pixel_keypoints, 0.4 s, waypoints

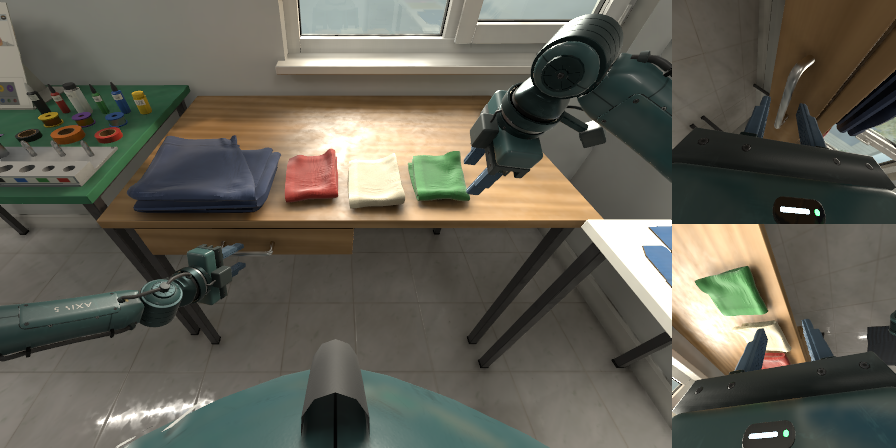R 231 -85 487, -6 40 91, -10 91 -41, 50. L -228 76 677, 34 -27 90, -1 -96 -29, 37. Base. Head 0 46. Camera 1229, 0 -70 -72

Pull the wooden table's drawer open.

L372573538408527534409556530 B500500500
